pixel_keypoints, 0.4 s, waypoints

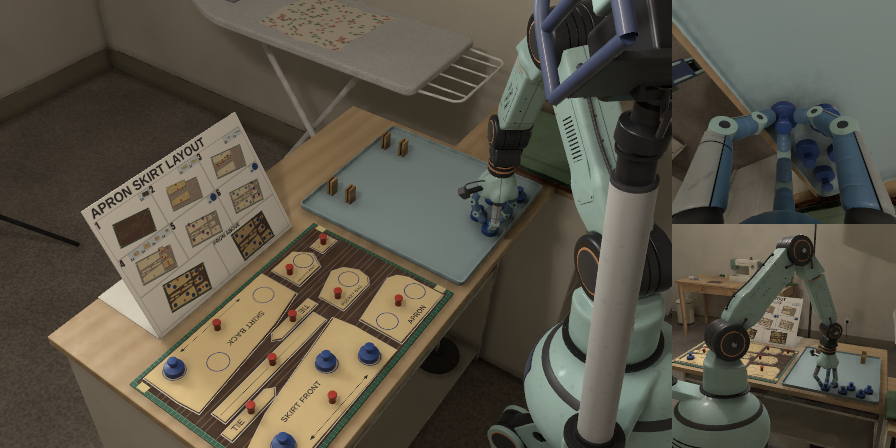R 359 -5 1640, 0 75 67, 11 -66 74, 24, tips 0 -20 146, 19 11 146, -17 10 146. Base. Camera 1126, 0 -74 -67

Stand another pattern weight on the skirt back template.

R661434500653502502653488497t500506500i494497500m506497500 B500500500
